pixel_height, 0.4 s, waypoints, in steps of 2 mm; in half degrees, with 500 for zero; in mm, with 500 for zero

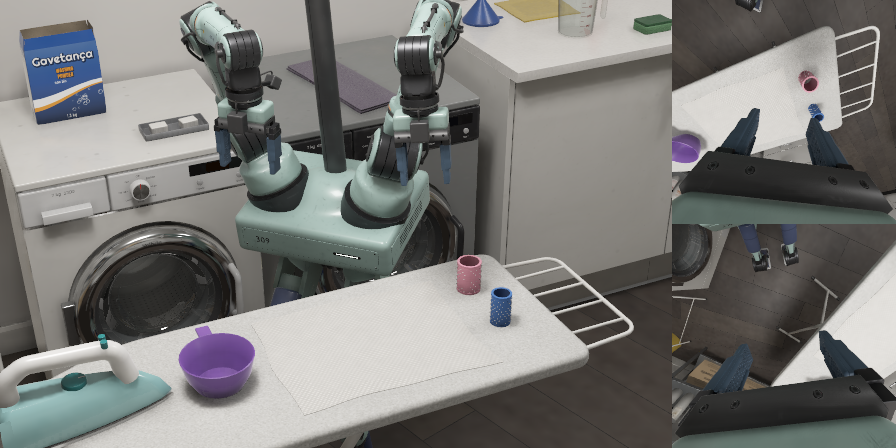R -190 891 1818, 0 100 0, 92 0 -39, 94. L 135 884 1724, 7 99 -14, 99 -9 -14, 66. Camera 2002, -1 49 87, 100 3 0

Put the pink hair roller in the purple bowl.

R249161556 L436198535469452489500
